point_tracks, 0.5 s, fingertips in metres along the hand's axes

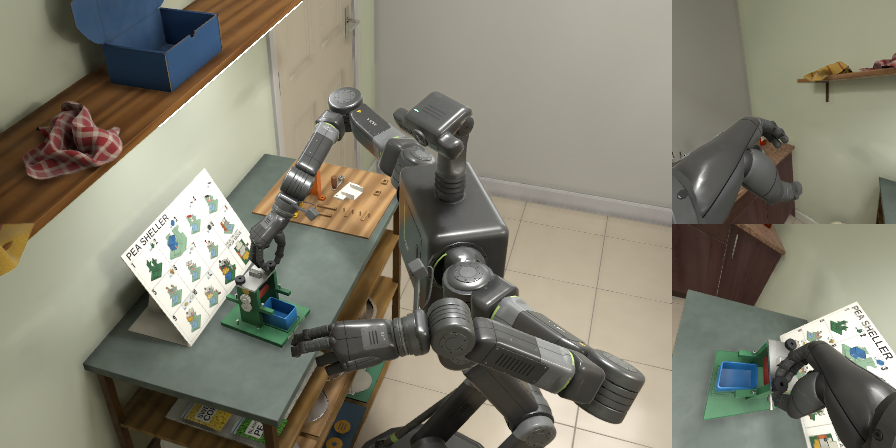R -168 100 1918, 4 81 59, -84 34 -41, 20, tips 14 30 124, 24 65 126, 6 64 125, -10 41 60, -22 41 54. L -31 199 1204, -65 34 69, 75 10 66, 61, tips 15 -8 124, 24 -85 125, 6 -85 125, -10 -40 66, -21 -39 59. Base. Camera 1382, -3 -80 -59
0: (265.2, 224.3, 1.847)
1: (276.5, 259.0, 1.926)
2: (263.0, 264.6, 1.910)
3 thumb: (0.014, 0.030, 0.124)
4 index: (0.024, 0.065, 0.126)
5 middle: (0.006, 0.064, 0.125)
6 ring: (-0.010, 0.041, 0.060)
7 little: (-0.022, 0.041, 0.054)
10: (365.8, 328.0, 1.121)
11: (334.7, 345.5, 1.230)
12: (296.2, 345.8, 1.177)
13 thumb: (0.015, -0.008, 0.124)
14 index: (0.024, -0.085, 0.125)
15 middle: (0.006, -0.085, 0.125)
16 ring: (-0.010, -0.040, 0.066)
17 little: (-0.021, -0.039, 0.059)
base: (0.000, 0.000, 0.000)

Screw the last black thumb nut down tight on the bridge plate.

0: (265.5, 224.5, 1.845)
1: (273.8, 263.2, 1.912)
2: (265.5, 260.9, 1.920)
3 thumb: (0.017, 0.033, 0.123)
4 index: (0.023, 0.062, 0.125)
5 middle: (0.006, 0.062, 0.124)
6 ring: (-0.010, 0.041, 0.061)
7 little: (-0.021, 0.040, 0.055)
10: (365.8, 328.4, 1.121)
11: (334.8, 345.8, 1.230)
12: (296.2, 346.2, 1.177)
17 little: (-0.021, -0.039, 0.060)
